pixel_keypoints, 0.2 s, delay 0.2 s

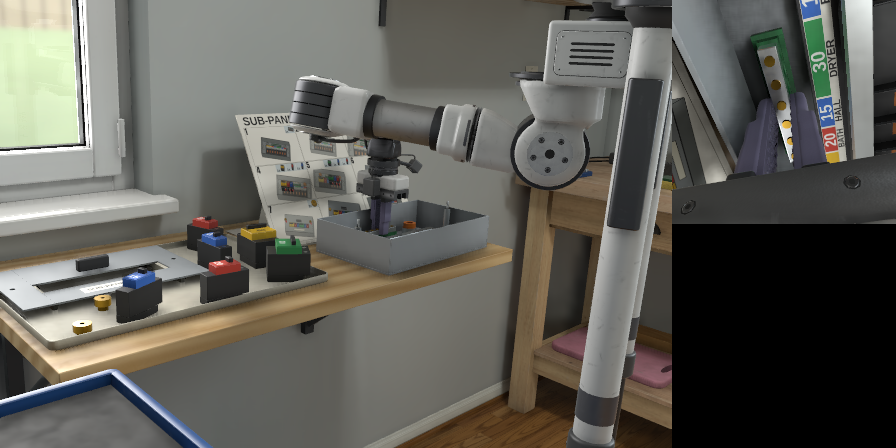R 96 9 1510, -4 97 24, 69 20 -69, 12. Base. Camera 407, 4 -97 -24

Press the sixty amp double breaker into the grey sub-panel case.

R546419499535497502551504496 B500500500
